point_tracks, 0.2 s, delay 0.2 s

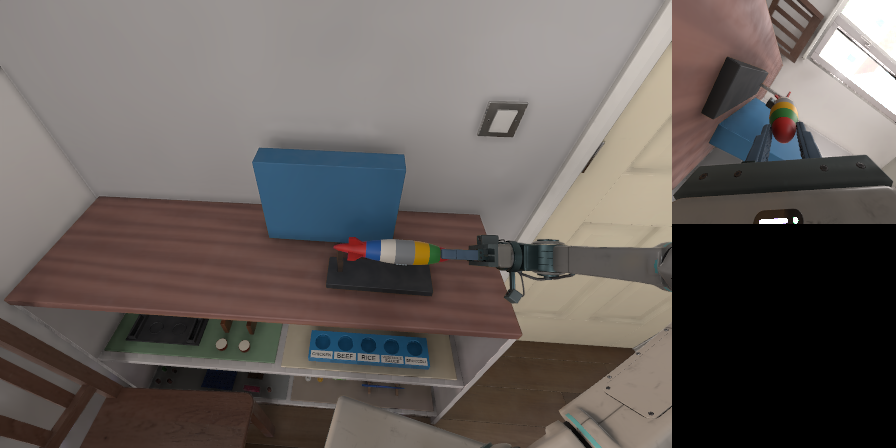R 241 67 693, -100 -3 6, -6 -10 -99, 34. Base. Head 17 46. Camera 1493, 0 -70 -72
0: (498.4, 255.0, 0.686)
1: (439.6, 253.3, 0.720)
2: (446.6, 253.1, 0.666)
base: (0.000, 0.000, 0.000)
head: (0.300, 0.799)

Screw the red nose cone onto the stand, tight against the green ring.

0: (497.3, 255.7, 0.689)
1: (439.6, 260.3, 0.712)
2: (445.4, 245.8, 0.675)
